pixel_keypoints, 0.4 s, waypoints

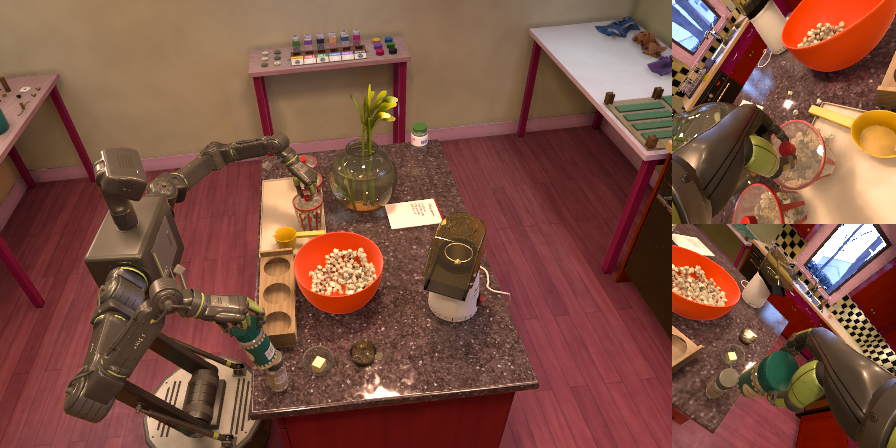R -220 248 1276, 28 72 64, 93 -37 1, 57, tips 15 10 124, 24 82 126, 6 82 126, -10 43 56, -22 41 51. L -106 -100 1930, 8 74 67, -87 -28 41, 10, tips 16 -29 124, 15 -62 125, 6 -45 63, -10 -43 56, -21 -41 51. Base. Camera 2267, -7 -74 -66

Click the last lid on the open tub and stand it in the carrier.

R389604500397657500421644500t504533493i497483498m500483496r499500500l500500500 L466421503469459501473460504t500492498i501509497m500500500r500500500l500500500 B500500500
